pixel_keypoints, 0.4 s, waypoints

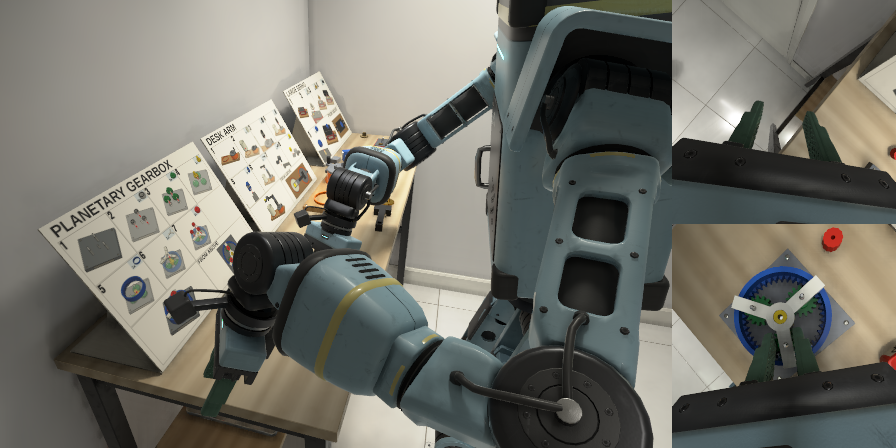R -39 126 839, -31 94 16, -71 -34 62, 22. L -162 215 548, -44 83 35, -22 -47 85, 50. Base. Camera 576, 0 -87 -49

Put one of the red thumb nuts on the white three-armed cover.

R505471516491559517478543526 L404581647390652643386701657 B500500500
